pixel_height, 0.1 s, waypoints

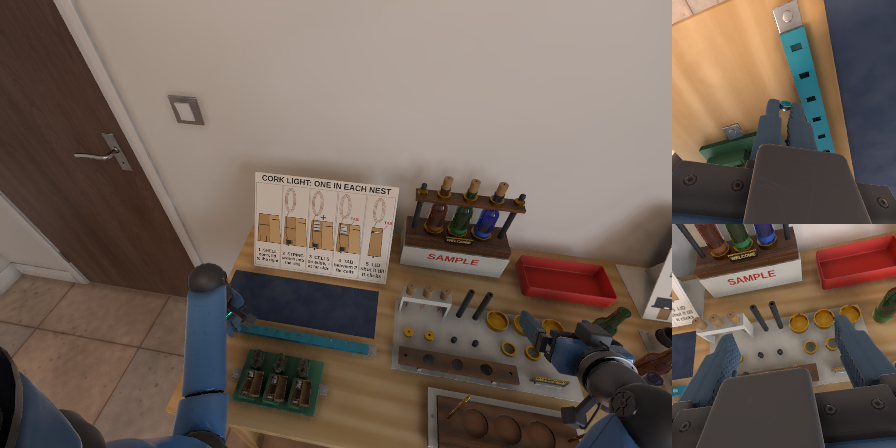R 399 563 276, 15 57 81, 98 0 -18, 94. L -268 808 387, 0 100 1, 64 -1 77, 11. Base. Camera 866, 0 73 68, 100 0 0

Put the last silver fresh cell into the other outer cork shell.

R555324303499500500500 L246346061499583500498 B500500500
